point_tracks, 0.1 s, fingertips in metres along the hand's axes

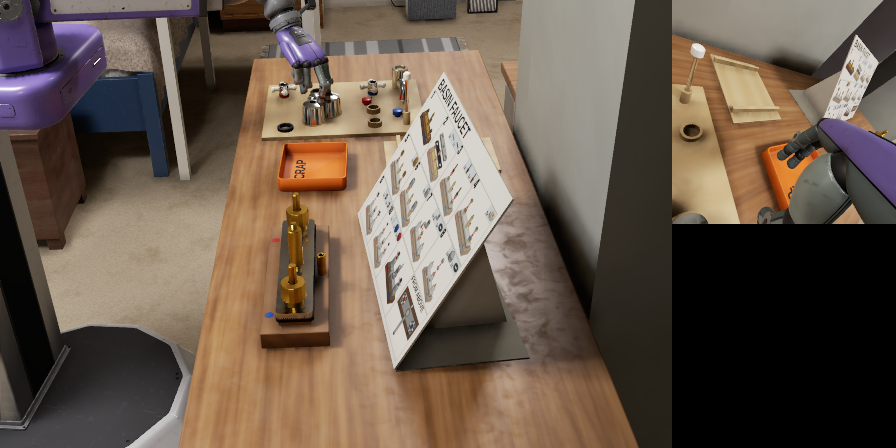R -45 -266 1776, 4 85 52, 60 40 -69, 54, tips 15 13 122, 24 82 123, 6 82 122, -9 32 79, -18 32 70. Camera 824, -4 -85 -53
0: (309.4, 34.7, 1.713)
1: (302.2, 86.4, 1.802)
2: (323.5, 97.2, 1.750)
3 thumb: (0.015, 0.013, 0.122)
4 index: (0.024, 0.082, 0.123)
5 middle: (0.006, 0.082, 0.122)
6 ring: (-0.009, 0.032, 0.079)
7 little: (-0.018, 0.032, 0.070)

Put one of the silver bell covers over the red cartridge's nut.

0: (308.9, 28.8, 1.761)
1: (300.5, 79.5, 1.849)
2: (323.7, 89.3, 1.801)
4 index: (0.024, 0.082, 0.122)
6 ring: (-0.009, 0.031, 0.078)
7 little: (-0.018, 0.033, 0.070)
